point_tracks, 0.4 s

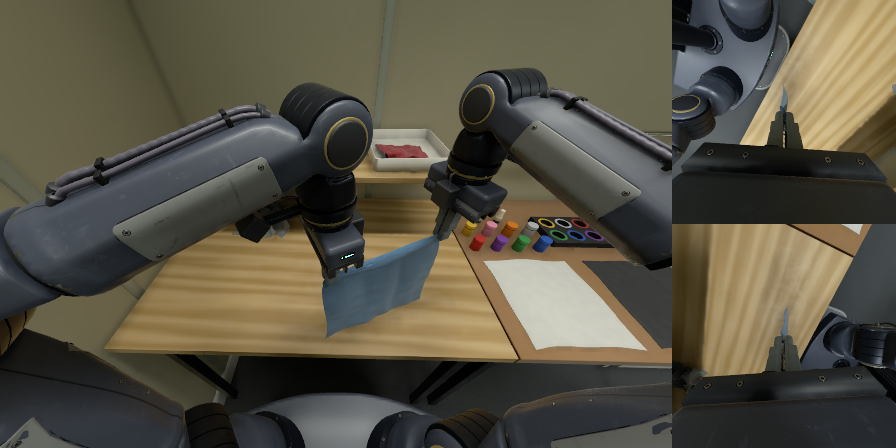R 202 15 427, 0 74 67, 41 61 -67, 2. L -10 79 356, 0 74 67, -41 -61 68, 2. Base. Head 0 42. Camera 550, 0 -74 -67
0: (465.9, 174.9, 0.346)
1: (436.8, 227.0, 0.434)
2: (445.4, 234.4, 0.419)
10: (326.7, 215.4, 0.275)
11: (326.2, 267.7, 0.363)
12: (331.7, 278.4, 0.348)
base: (0.000, 0.000, 0.000)
head: (-0.001, 0.735)

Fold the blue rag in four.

0: (465.8, 174.9, 0.341)
1: (435.9, 227.3, 0.430)
2: (445.6, 235.6, 0.413)
10: (325.1, 217.0, 0.269)
11: (324.7, 269.3, 0.358)
12: (330.9, 281.4, 0.341)
head: (-0.001, 0.736)
